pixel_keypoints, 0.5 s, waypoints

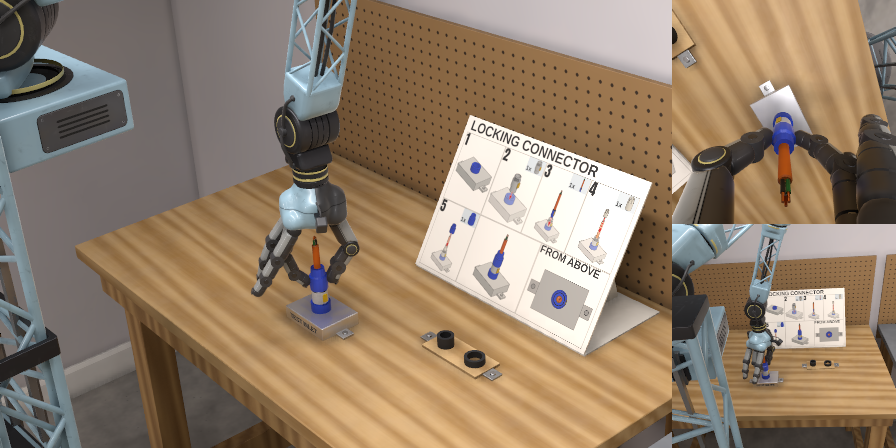R -32 86 1948, 6 90 44, -99 11 -9, 24, tips 0 -26 175, 30 106 171, 0 22 178, -30 95 176. Camera 1071, -8 -88 -46

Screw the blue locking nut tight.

R476479500494569500467574499t500499500i500501500m500501500r500500500
